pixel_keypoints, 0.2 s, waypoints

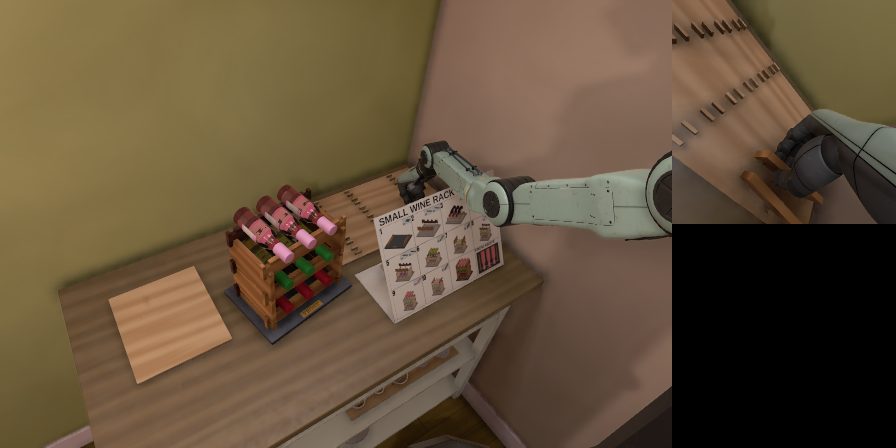R 262 -66 1465, 28 73 62, -53 -42 73, 10, tips 20 41 149, 31 70 150, 9 70 151, -13 50 74. Base. Camera 1012, 6 -71 -70

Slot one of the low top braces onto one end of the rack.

R572423498580469500576465496t501504499i500498499m500498498r500500500 B500500500
